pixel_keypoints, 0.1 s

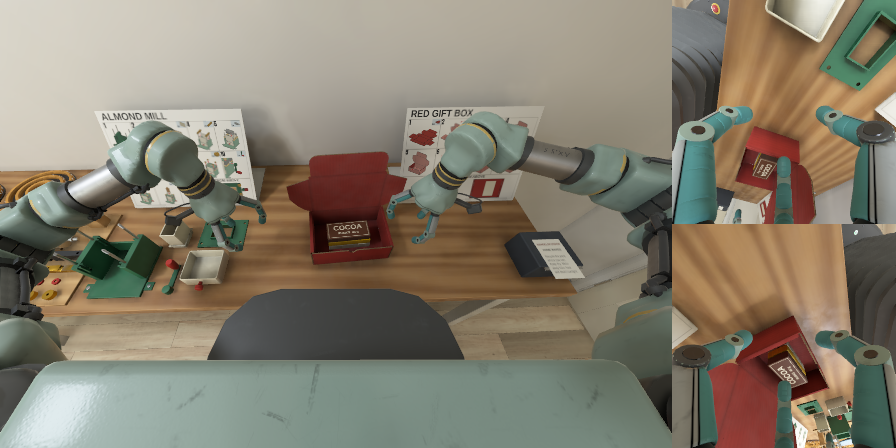R 188 -4 569, -21 57 80, -77 41 -49, 80, tips 0 -49 146, 41 24 146, -41 24 146. L -231 13 557, 21 55 81, -83 -34 44, 80, tips 0 49 147, 41 -24 147, -41 -24 146. Base. Head 0 55. Camera 616, 1 -57 -82

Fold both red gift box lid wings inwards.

R600448501586484504560509498t500500500i500500500m500500500 L377460499395495502422518497t500501500i500499500m500499500 B498466513
